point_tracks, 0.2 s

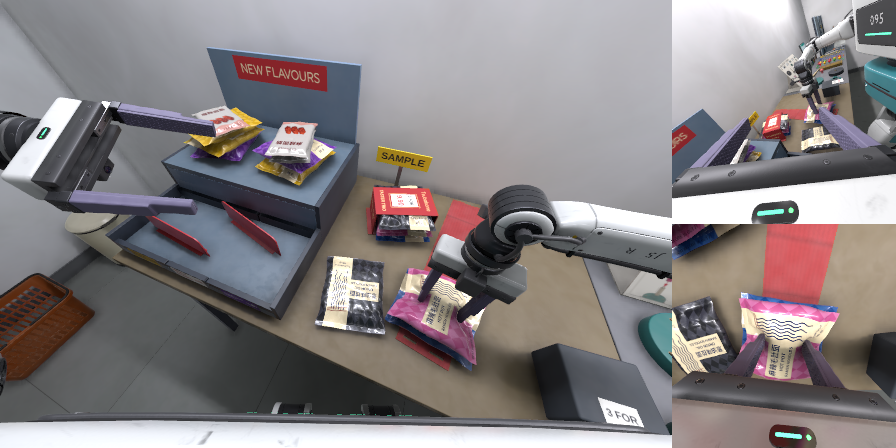R 222 169 470, -4 70 72, 85 40 -35, 69. L -198 -85 317, 97 6 24, 5 90 -43, 128. Base. Camera 1281, 0 -65 -76
0: (467.3, 272.9, 0.384)
1: (420.0, 292.8, 0.485)
2: (463.0, 315.3, 0.454)
10: (91.1, 150.9, 0.288)
11: (182.7, 208.7, 0.286)
12: (205.8, 125.5, 0.349)
base: (0.000, 0.000, 0.000)

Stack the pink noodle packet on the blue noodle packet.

0: (466.4, 274.1, 0.387)
1: (416.1, 291.8, 0.490)
2: (466.1, 318.0, 0.455)
10: (91.0, 150.9, 0.288)
11: (182.6, 208.7, 0.286)
12: (205.8, 125.4, 0.349)
